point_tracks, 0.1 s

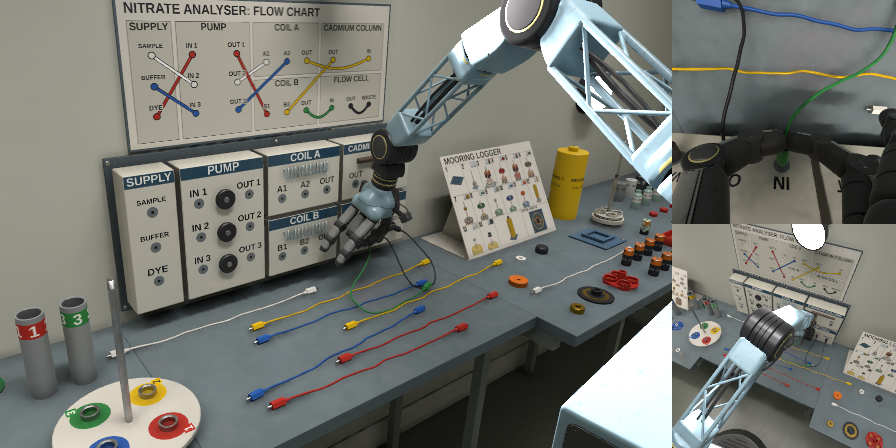R 77 51 1399, -20 82 54, -77 21 -60, 0, tips 0 -10 159, 30 111 167, 0 11 160, -30 112 167. Base. Camera 652, 3 -93 -37
0: (376.6, 203.3, 1.334)
1: (368.3, 242.3, 1.405)
2: (362.4, 244.1, 1.393)
3: (0.000, -0.010, 0.159)
4: (0.030, 0.111, 0.167)
5: (0.000, 0.011, 0.160)
6: (-0.030, 0.112, 0.167)
base: (0.000, 0.000, 0.000)

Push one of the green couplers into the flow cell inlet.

0: (375.1, 203.9, 1.340)
1: (366.8, 242.7, 1.410)
2: (361.0, 244.5, 1.398)
3: (0.000, 0.001, 0.151)
4: (0.030, 0.110, 0.168)
5: (0.000, -0.007, 0.150)
6: (-0.030, 0.110, 0.168)
